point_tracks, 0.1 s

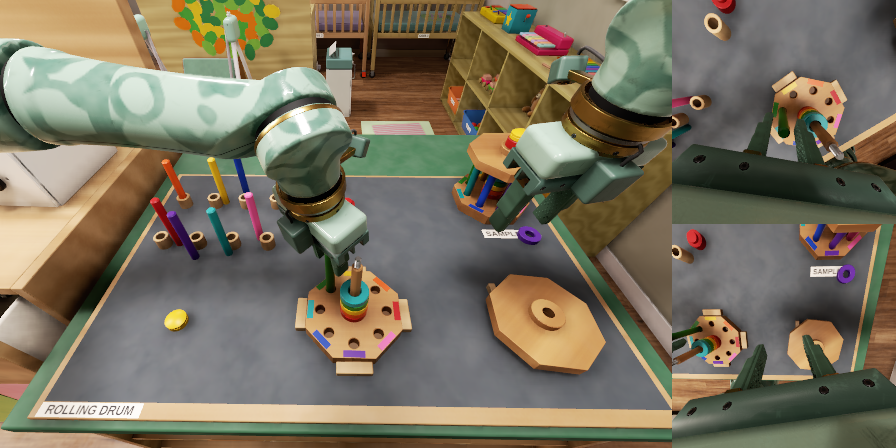R 226 -10 354, -3 58 81, 98 -15 14, 51. L -8 46 408, 12 60 79, 66 54 -51, 31. Base. Head 0 46. Camera 440, 0 -69 -73
0: (597.9, 132.1, 0.256)
1: (495.9, 219.2, 0.349)
2: (548.1, 210.7, 0.359)
10: (314.5, 199.0, 0.313)
11: (341.9, 267.8, 0.395)
12: (318.0, 245.8, 0.421)
base: (0.000, 0.000, 0.000)
head: (0.000, 0.811)

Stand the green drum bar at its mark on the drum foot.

10: (314.5, 198.9, 0.312)
11: (344.5, 270.2, 0.392)
12: (315.8, 243.7, 0.423)
